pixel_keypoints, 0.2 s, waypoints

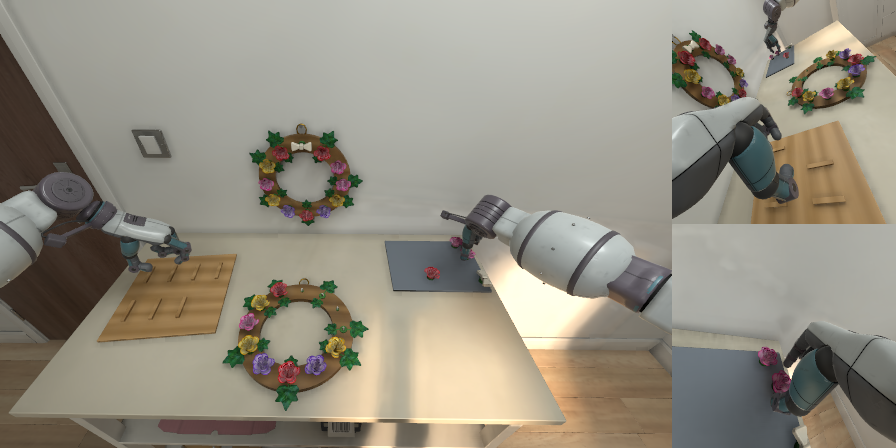R 426 77 904, 3 75 66, 56 -56 61, 33, tips 21 21 153, 21 95 155, 9 55 92. L -439 107 718, 0 79 62, -94 21 -27, 31, tips 24 -23 135, 24 -93 136, 8 -55 93. Base. Head 0 38. Camera 670, 0 -79 -62

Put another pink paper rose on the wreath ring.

R640496507626547504631529510t500500501i500500500m500500500 L310507500320563501338558498t500500500i500500500m500500500 B500500500
